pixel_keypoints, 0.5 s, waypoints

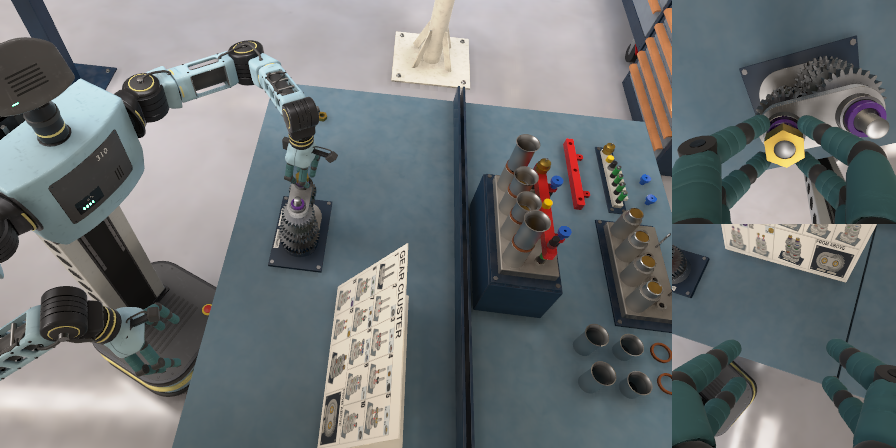R -323 228 975, 47 39 79, 20 83 -53, 70, tips 19 -43 130, 19 43 131, -19 43 131, -19 -42 131. L -86 -124 1327, -3 55 84, -38 77 -52, 22, tips 18 19 131, 19 -19 131, -19 -19 131, -19 18 131. Base. Camera 2113, 3 -55 -83

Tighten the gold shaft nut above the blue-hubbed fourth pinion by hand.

R281654500331642501332712498t500499500i500501500m500500500r500499500 L465381500464433504468423497t500490500i500509500m500501500r500498499 B500500500
